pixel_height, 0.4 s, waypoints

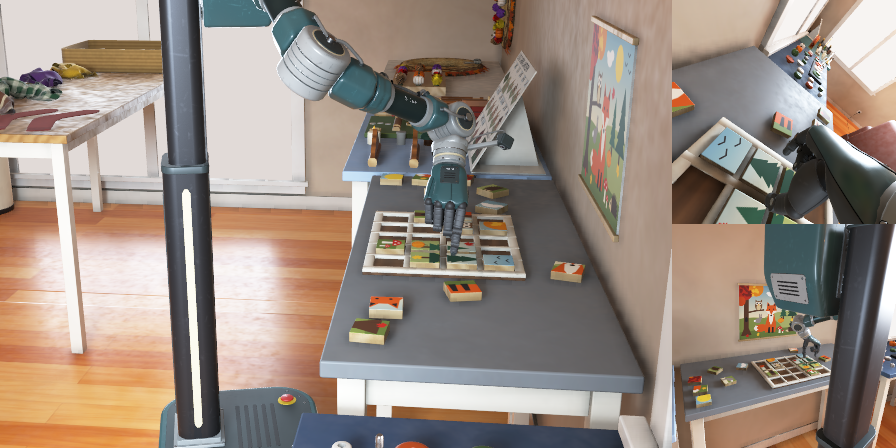R 215 533 1540, -1 100 1, -13 1 -99, 39, tips 15 10 125, 15 84 126, 6 44 74, -10 40 66, -22 39 59. Base. Camera 589, 0 31 95, 100 0 0

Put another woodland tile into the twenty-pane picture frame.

R453239061499497500502t500499500i500501500m500500500r500500500l500500500 B500500500
